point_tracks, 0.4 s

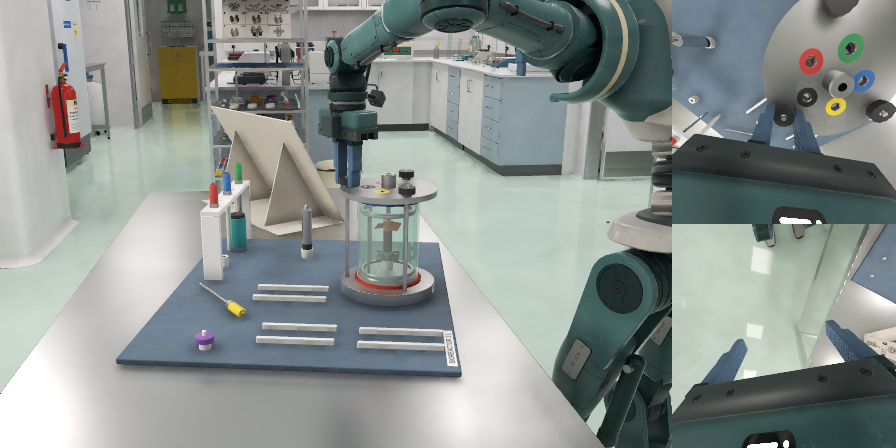R 464 -350 1584, 0 96 27, -86 14 -49, 110. L 20 -80 1226, 1 96 27, 59 22 -78, 26. Base. Camera 474, 0 -96 -27
0: (543.7, 13.3, 1.551)
1: (559.6, 67.6, 1.616)
2: (518.7, 69.5, 1.552)
10: (346.4, 108.5, 1.193)
11: (354.6, 179.5, 1.208)
12: (338.7, 175.2, 1.244)
base: (0.000, 0.000, 0.000)

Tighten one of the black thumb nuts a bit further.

0: (543.7, 13.3, 1.551)
1: (559.6, 67.6, 1.616)
2: (518.7, 69.6, 1.552)
10: (346.4, 108.5, 1.193)
11: (357.5, 180.2, 1.203)
12: (336.2, 174.6, 1.250)
